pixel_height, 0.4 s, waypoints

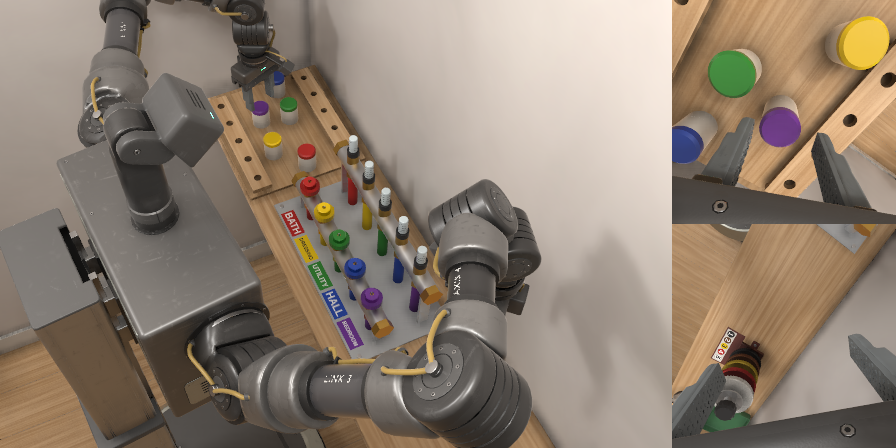R 206 1034 565, 0 100 0, 34 0 94, 110. L -190 1326 1323, 0 100 -1, -68 0 -74, 52. Base. Camera 1422, -1 81 59, 100 1 0

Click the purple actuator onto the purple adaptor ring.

R483324387 L259097088501500500500 B500500500
